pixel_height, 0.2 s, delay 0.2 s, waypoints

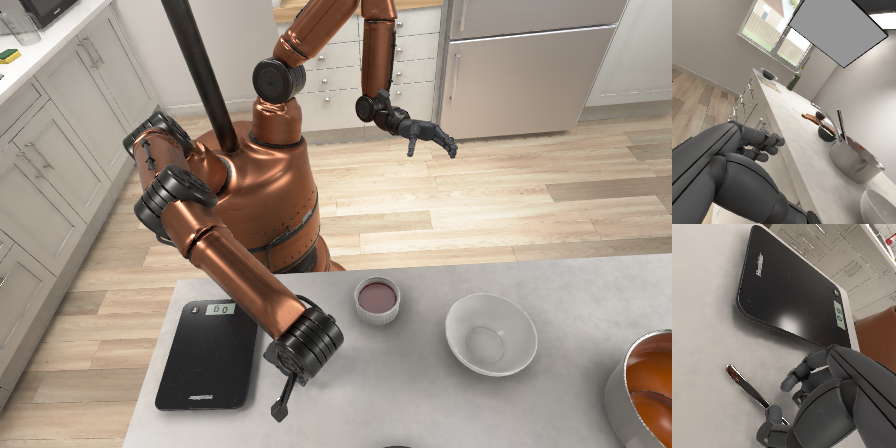R -152 687 254, 14 99 -11, -79 17 59, 9, tips 14 24 91, 14 55 92, 5 36 63, -9 34 56. L 159 563 701, 8 12 -99, -100 -4 -9, 81, tips 13 10 103, 18 -89 104, 3 -89 105, -11 -90 102. Camera 709, -8 75 66, 99 11 0

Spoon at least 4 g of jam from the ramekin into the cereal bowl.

R294380000500500500501t500500500i500500500m500500499r500500500 L431150145
